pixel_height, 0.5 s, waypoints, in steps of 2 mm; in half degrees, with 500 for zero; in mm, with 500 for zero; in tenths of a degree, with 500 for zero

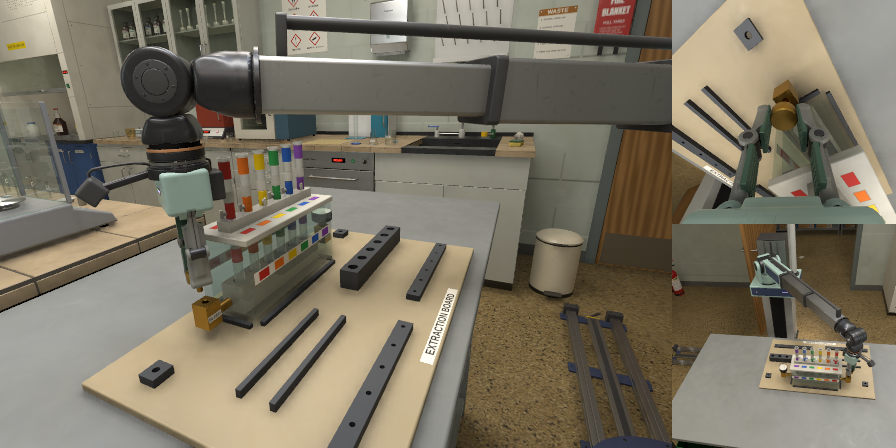R -189 205 431, 0 100 0, -53 0 85, 27. Base. Camera 1193, -1 32 95, 100 3 0

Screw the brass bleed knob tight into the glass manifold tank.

R199271491500491500473 B500500500
